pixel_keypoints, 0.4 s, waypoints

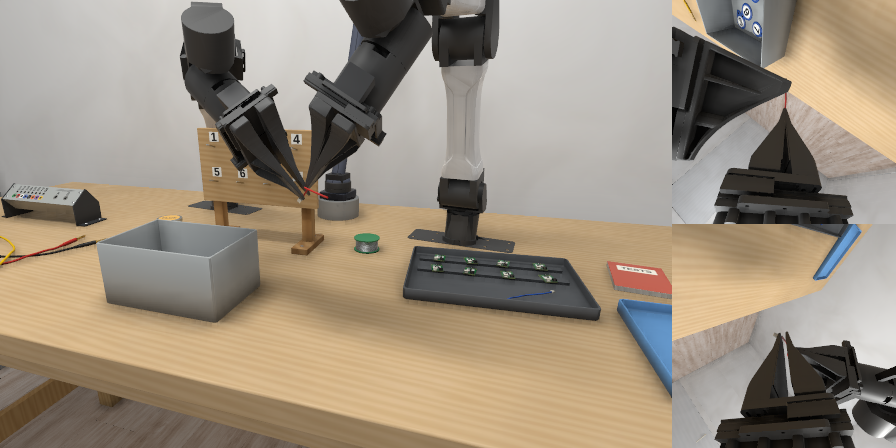R -44 -43 522, 64 68 -35, 76 -62 18, 6. L -28 -51 486, -56 82 6, 82 57 -9, 0. Camera 1117, -1 -96 -29

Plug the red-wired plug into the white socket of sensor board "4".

R409357500455454500471435500 L533304500
